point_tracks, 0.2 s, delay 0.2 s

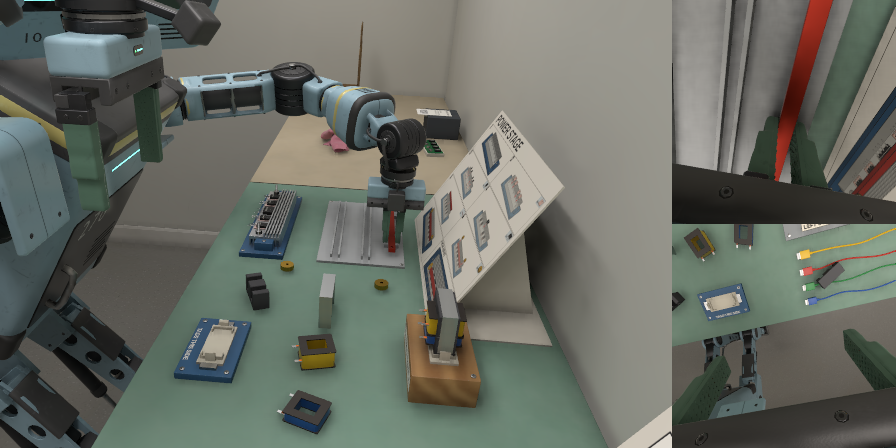R -191 -49 491, -5 90 44, -7 43 -90, 110. L 114 26 1109, -4 90 44, 100 7 -5, 13. Base. Camera 523, 5 -90 -44
0: (106.2, 30.1, 0.438)
1: (151.8, 147.1, 0.549)
2: (90.4, 196.9, 0.433)
10: (395.9, 181.3, 1.056)
11: (398.7, 236.2, 1.108)
12: (382.6, 235.1, 1.109)
base: (0.000, 0.000, 0.000)

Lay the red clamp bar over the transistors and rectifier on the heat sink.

0: (106.1, 30.1, 0.438)
1: (151.7, 147.2, 0.549)
2: (90.3, 197.0, 0.433)
10: (396.0, 181.1, 1.056)
11: (401.9, 236.3, 1.107)
12: (379.4, 234.7, 1.109)
